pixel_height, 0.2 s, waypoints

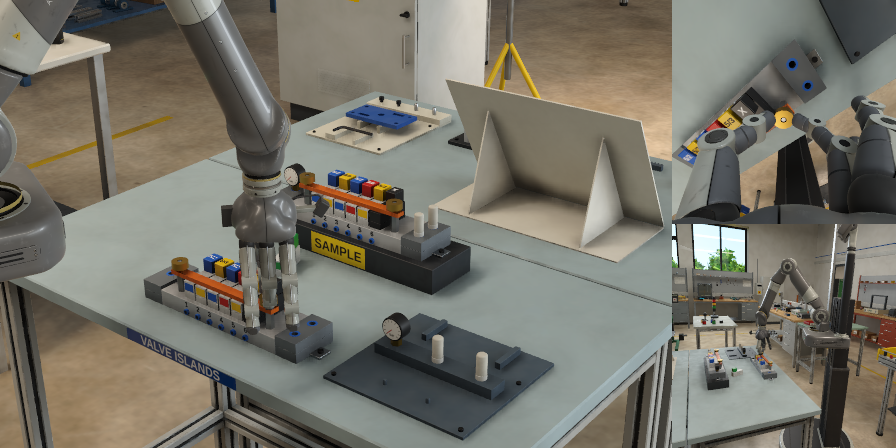R -127 841 1576, 0 100 0, 13 0 -99, 21, tips 0 -24 175, 30 96 176, 0 20 177, -30 107 170. Base. Camera 938, -1 42 91, 100 2 0

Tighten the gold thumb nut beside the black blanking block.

R267290097500548500485t500522491i500499500m500466484r500493504 B500500500
